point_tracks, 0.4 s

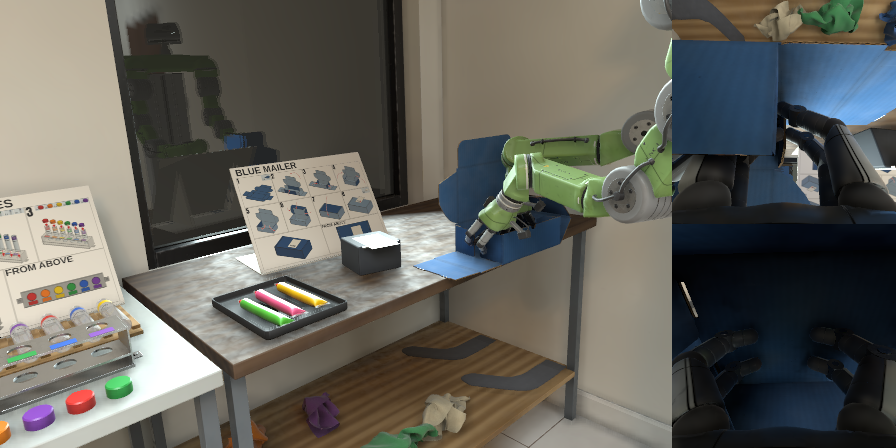R 492 55 1407, 3 96 26, -82 17 -55, 51, tips 18 -33 132, 18 34 133, -18 34 133, -18 -34 133. L 368 59 1296, -27 71 65, -82 18 -54, 0, tips 18 -2 141, 18 -16 147, -18 -6 143, -18 8 144. Base. Camera 426, -7 -97 -24
0: (513.6, 200.9, 1.375)
1: (518.6, 240.3, 1.426)
2: (502.6, 245.2, 1.387)
3: (0.018, -0.033, 0.132)
4: (0.018, 0.034, 0.133)
5: (-0.018, 0.034, 0.133)
6: (-0.018, -0.034, 0.133)
10: (500.1, 212.3, 1.217)
11: (474.9, 246.6, 1.290)
12: (480.1, 245.0, 1.301)
13: (0.018, -0.002, 0.141)
14: (0.018, -0.016, 0.147)
15: (-0.018, -0.006, 0.143)
16: (-0.018, 0.008, 0.144)
base: (0.000, 0.000, 0.000)

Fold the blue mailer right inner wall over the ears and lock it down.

0: (514.9, 208.4, 1.375)
1: (522.5, 246.6, 1.431)
2: (502.8, 253.4, 1.384)
3: (0.018, -0.035, 0.134)
4: (0.018, 0.048, 0.140)
6: (-0.018, -0.037, 0.135)
10: (498.9, 211.3, 1.220)
11: (474.3, 246.0, 1.292)
12: (479.5, 244.4, 1.303)
13: (0.018, -0.013, 0.134)
14: (0.018, -0.001, 0.142)
15: (-0.018, 0.010, 0.135)
16: (-0.018, -0.008, 0.136)
